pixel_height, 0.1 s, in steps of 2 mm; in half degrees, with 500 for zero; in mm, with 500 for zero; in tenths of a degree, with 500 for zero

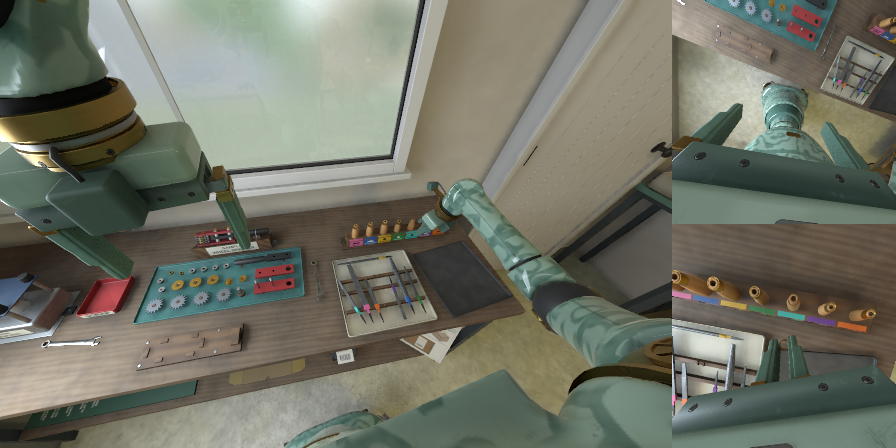R 285 551 492, -18 94 28, 84 0 55, 13. L -162 193 144, 0 100 1, 95 -1 31, 110. Base. Camera 1349, 0 73 69, 100 0 0

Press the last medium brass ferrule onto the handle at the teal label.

R418216408500517500487 L183249578 B500500500
